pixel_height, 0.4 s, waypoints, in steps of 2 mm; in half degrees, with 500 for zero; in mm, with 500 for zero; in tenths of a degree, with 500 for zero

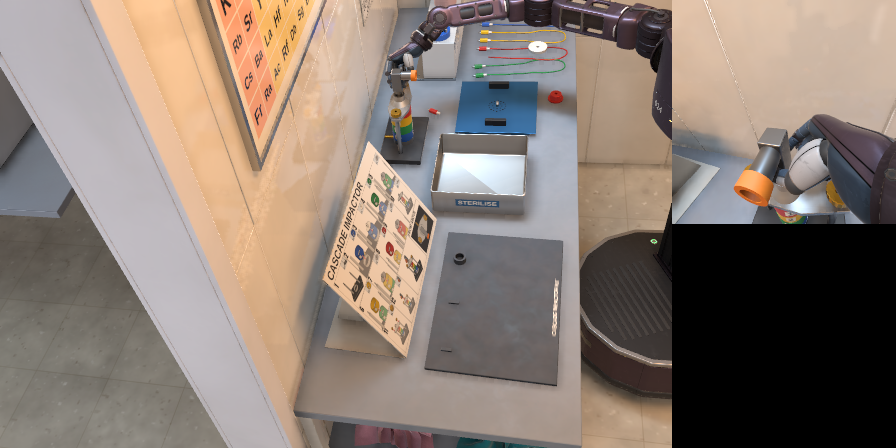R -16 1186 1581, -16 67 -73, -97 4 25, 10, tips 12 24 104, 13 55 105, 6 38 52, -9 36 47, -18 35 43. Base. Camera 2142, -11 73 67, 99 15 0

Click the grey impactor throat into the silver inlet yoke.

R398084475500498502490t506536481i508461477m500500501r500500500l500500500 B500500500
